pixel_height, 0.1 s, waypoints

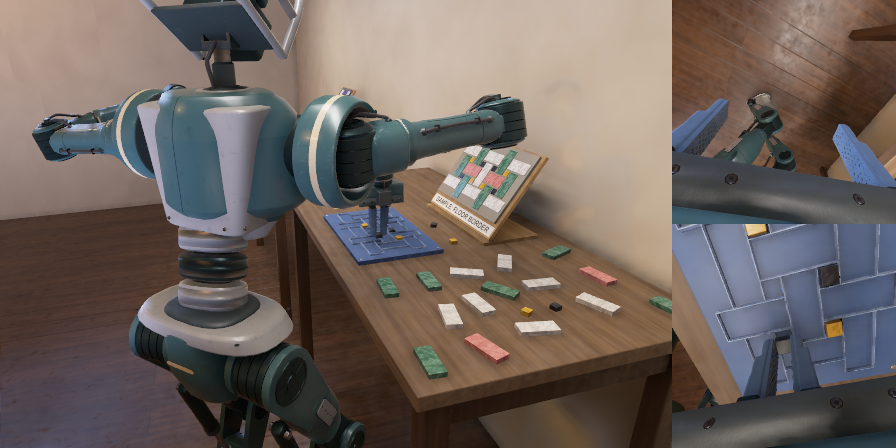R 93 439 1087, 0 100 0, 96 0 27, 15. L -420 333 1281, 0 100 0, 86 0 50, 110. Base. Camera 485, -1 36 93, 100 3 0

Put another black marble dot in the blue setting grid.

R378233035500500500485 L187173151500500500500 B501500501
